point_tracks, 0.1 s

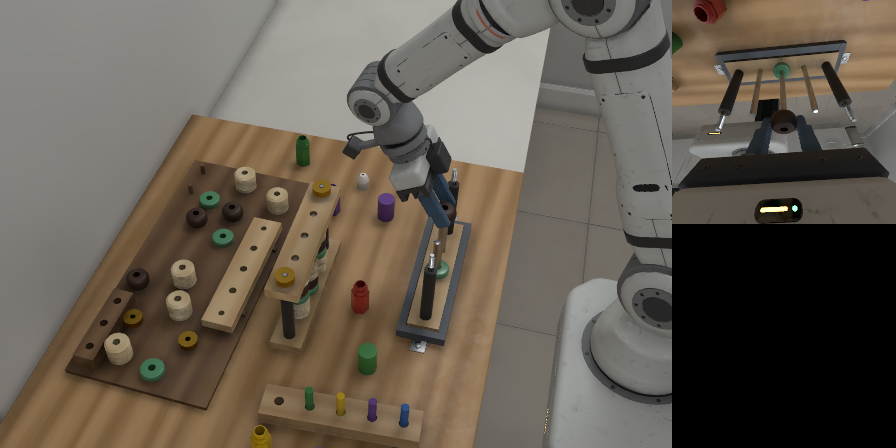R 163 -22 1287, 47 70 54, 27 -69 67, 36. Base. Camera 1082, -1 -69 -72
0: (409.3, 149.1, 1.223)
1: (439.5, 221.3, 1.269)
2: (446.2, 196.1, 1.306)
base: (0.000, 0.000, 0.000)

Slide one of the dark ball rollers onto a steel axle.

0: (408.4, 159.1, 1.237)
1: (438.9, 227.7, 1.287)
2: (444.4, 207.1, 1.317)
